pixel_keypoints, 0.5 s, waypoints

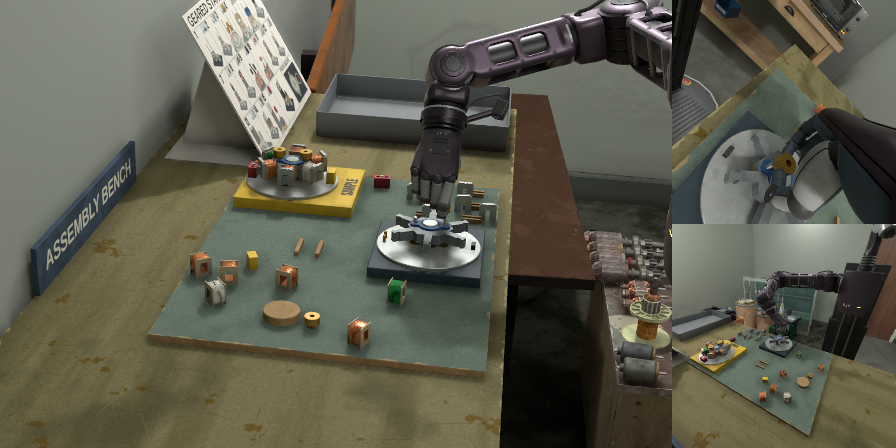R 149 -14 1563, -3 90 44, -19 42 -89, 7, tips 15 25 90, 15 52 92, 5 38 53, -8 35 47, -18 35 43. Base. Camera 734, 3 -90 -43

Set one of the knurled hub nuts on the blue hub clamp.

R612368499607483497606492501t500502500i501496498m500499503r500500502l501499502 B500500500
